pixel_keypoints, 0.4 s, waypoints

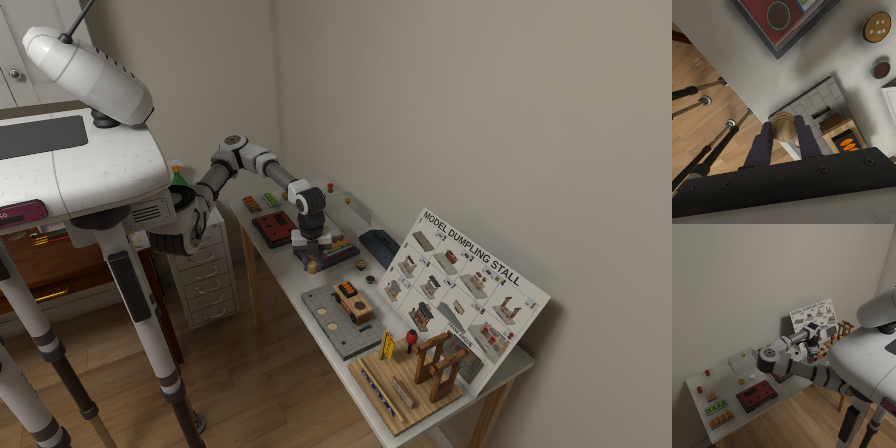R -70 124 1156, -1 82 57, 99 -6 11, 30. Base. Camera 862, 1 -83 -56

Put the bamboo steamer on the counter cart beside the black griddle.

R516537411511590416518587418 B500500500
